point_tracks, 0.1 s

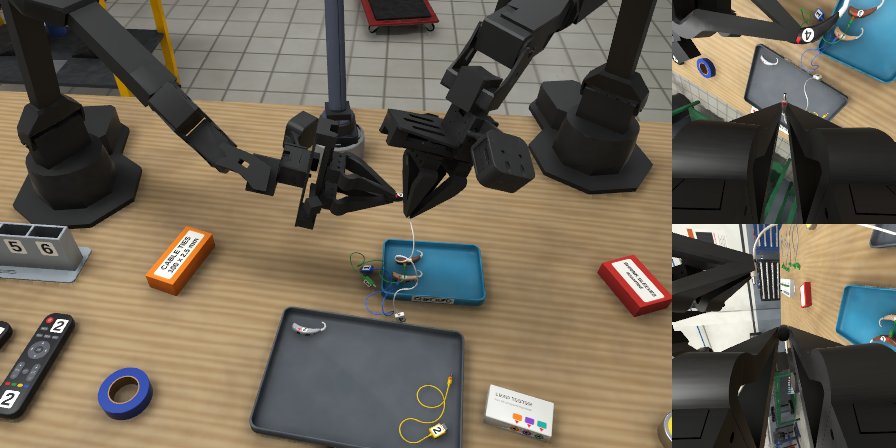R 62 -39 676, 97 21 9, -22 71 67, 8. L 88 -17 615, -36 78 52, 91 15 39, 4. Camera 633, -1 -71 -71
0: (290.8, 170.8, 0.665)
1: (387.4, 183.4, 0.666)
2: (381.1, 200.4, 0.685)
10: (462.1, 116.2, 0.553)
11: (420.6, 210.0, 0.620)
12: (402.9, 206.6, 0.610)

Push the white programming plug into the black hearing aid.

0: (290.8, 170.7, 0.665)
1: (386.9, 184.9, 0.668)
2: (381.6, 199.0, 0.684)
10: (455.6, 127.4, 0.574)
11: (414.9, 216.6, 0.641)
12: (400.5, 214.0, 0.633)
